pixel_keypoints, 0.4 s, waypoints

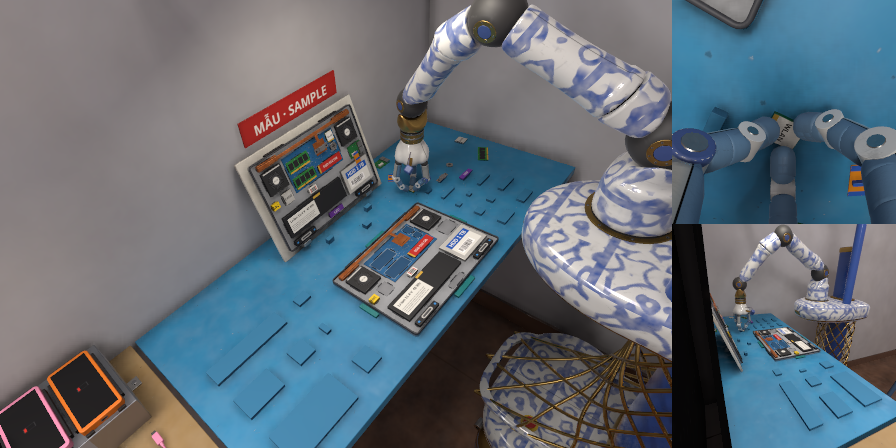R 211 -108 1217, 11 73 67, -73 -39 55, 14, tips 0 -12 146, 15 7 147, -14 7 147. Base. Camera 775, -12 -73 -67

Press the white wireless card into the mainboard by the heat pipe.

R574384498577441501571436495t500502499i493497497m507497497 B500500500
